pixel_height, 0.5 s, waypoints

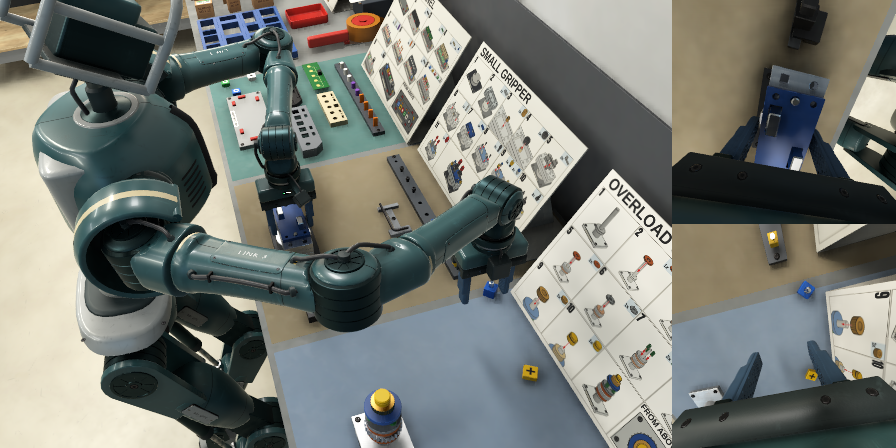R 197 830 681, 0 100 -1, 97 0 26, 63. L -155 877 921, 0 100 -1, -97 0 -26, 66. Base. Camera 938, -5 69 72, 100 7 0

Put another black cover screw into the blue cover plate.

R483289108501500501500 L289216082500500499501 B500500500
